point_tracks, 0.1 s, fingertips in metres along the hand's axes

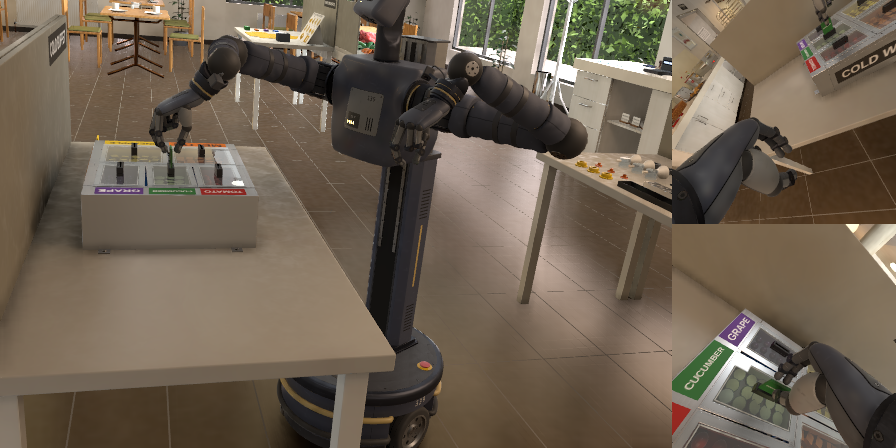R -374 -176 1547, -13 94 33, -97 -6 -23, 13, tips 15 33 125, 24 60 126, 6 62 125, -10 42 57, -22 41 52. L 156 -141 1469, -10 93 35, 87 -9 49, 24, tips 15 -27 124, 23 -67 126, 7 -66 126, -10 -40 66, -21 -39 59. Base. Camera 576, 9 -94 -34
0: (173.1, 92.6, 1.508)
1: (177.5, 146.0, 1.551)
2: (162.8, 144.8, 1.543)
3 thumb: (0.015, 0.033, 0.125)
4 index: (0.024, 0.060, 0.126)
5 middle: (0.006, 0.062, 0.125)
6 ring: (-0.010, 0.042, 0.057)
7 little: (-0.022, 0.041, 0.052)
10: (415.0, 102.1, 1.428)
11: (415.6, 157.1, 1.480)
12: (398.9, 157.9, 1.459)
13 thumb: (0.015, -0.027, 0.124)
14 index: (0.023, -0.067, 0.126)
15 middle: (0.007, -0.066, 0.126)
16 ring: (-0.010, -0.040, 0.066)
17 little: (-0.021, -0.039, 0.059)
base: (0.000, 0.000, 0.000)

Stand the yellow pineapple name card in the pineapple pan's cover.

0: (171.8, 80.6, 1.506)
1: (177.0, 134.5, 1.549)
2: (160.7, 133.1, 1.541)
3 thumb: (0.015, 0.031, 0.125)
4 index: (0.024, 0.062, 0.126)
6 ring: (-0.010, 0.040, 0.061)
7 little: (-0.022, 0.040, 0.054)
10: (415.1, 102.1, 1.428)
11: (415.7, 157.0, 1.480)
12: (399.0, 157.9, 1.459)
15 middle: (0.007, -0.067, 0.126)
17 little: (-0.022, -0.040, 0.059)
